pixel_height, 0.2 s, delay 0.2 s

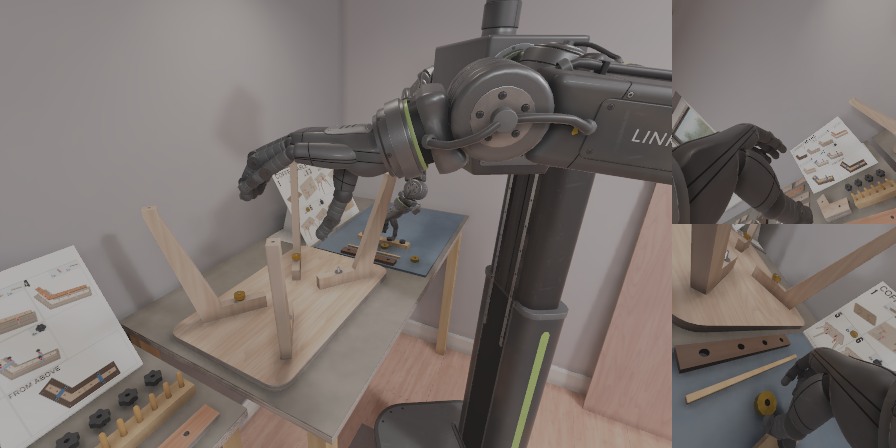R 171 552 1167, 0 100 0, -100 0 4, 25, tips 13 13 104, 13 66 105, 6 36 63, -8 34 55, -18 33 50. L -47 127 340, -51 85 12, 83 52 -20, 67, tips 12 1 105, 17 -79 106, 3 -79 105, -11 -79 102, -23 -80 90. Base. Camera 605, 0 39 92, 100 1 0

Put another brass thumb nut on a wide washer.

R384244026500500500501t500500500i500500500m500500500r500500500l500500500 L290207478500500500501t500500500i500500500r500500500l500500500 B500500500
